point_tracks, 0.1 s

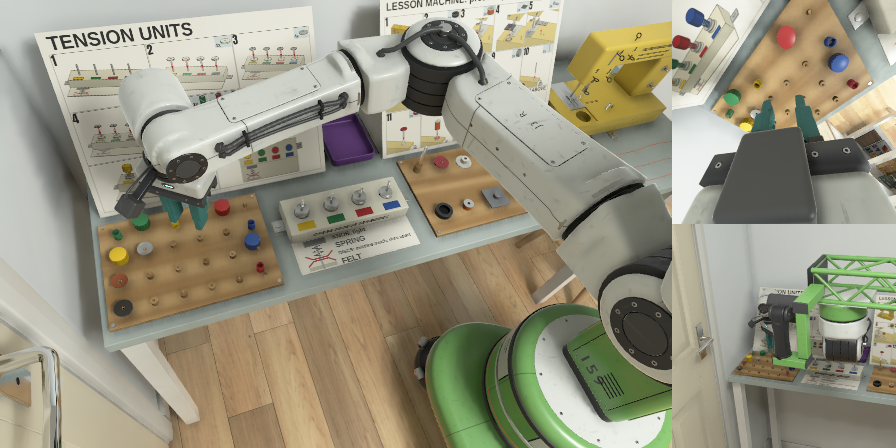R -234 -13 724, -11 55 83, 96 28 -6, 32. Base. Camera 704, 12 -54 -83
0: (173.6, 165.5, 0.625)
1: (172.2, 210.1, 0.726)
2: (203.0, 219.1, 0.723)
base: (0.000, 0.000, 0.000)

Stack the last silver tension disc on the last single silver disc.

0: (137.2, 175.3, 0.617)
1: (140.9, 217.3, 0.719)
2: (170.1, 229.4, 0.714)
